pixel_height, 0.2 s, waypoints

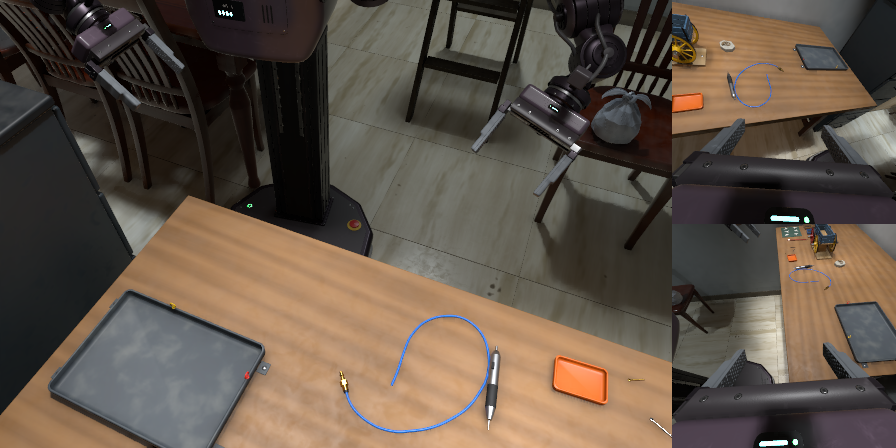R -310 507 738, 69 64 -33, -41 -3 -91, 110. L 276 568 595, -60 62 -50, -73 -17 66, 110. Camera 776, 0 77 64, 100 0 0

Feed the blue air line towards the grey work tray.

L508166208500500500495
